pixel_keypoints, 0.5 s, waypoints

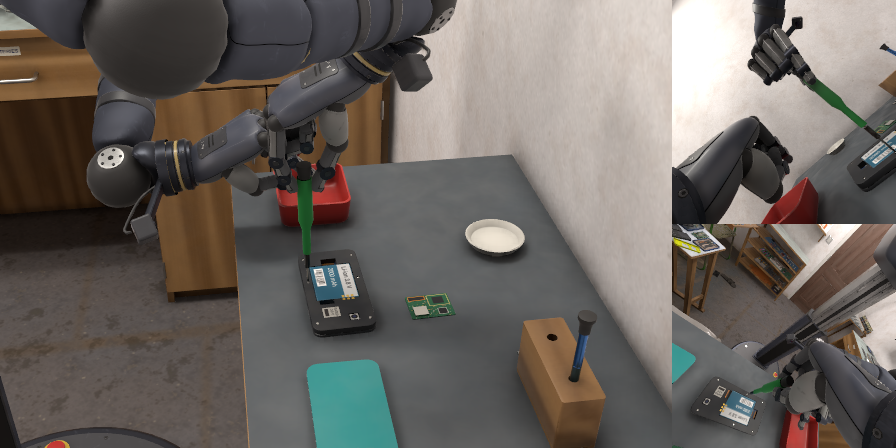R -33 -45 910, -3 79 61, -100 3 -9, 3, tips 15 34 124, 16 59 125, 6 45 63, -10 43 56, -22 42 50. L -31 -59 1036, 85 30 43, -50 68 53, 0, tips 21 -44 80, 18 -48 125, 6 -43 74, -10 -40 67, -22 -39 60. Base. Camera 1489, -1 -83 -56

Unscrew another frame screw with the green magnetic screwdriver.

R468285501475438501459440500t503519493i503482493m500500500r500499500l500500500 L381374500469434500477416500t500500499i500500500m500500500r500500500l500500500 B500500500
